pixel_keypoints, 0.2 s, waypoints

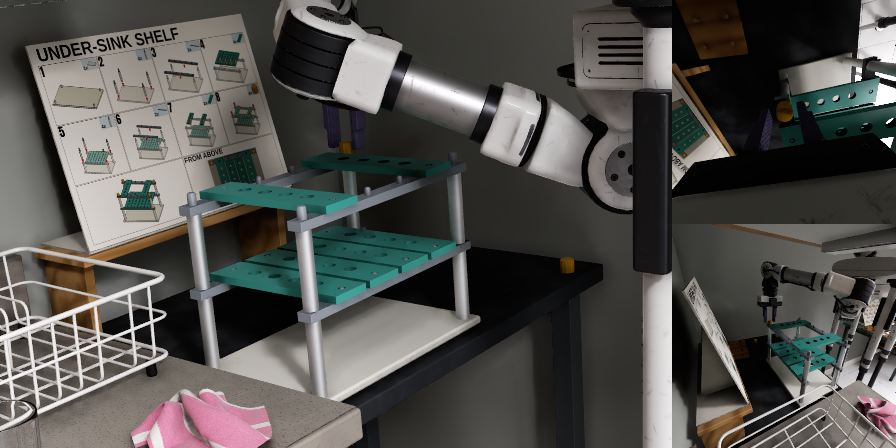R 15 -125 1604, 9 96 26, 75 10 -65, 36. Base. Camera 1406, -9 -96 -25

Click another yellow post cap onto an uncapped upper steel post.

R508234505501353505530356504 B500500500
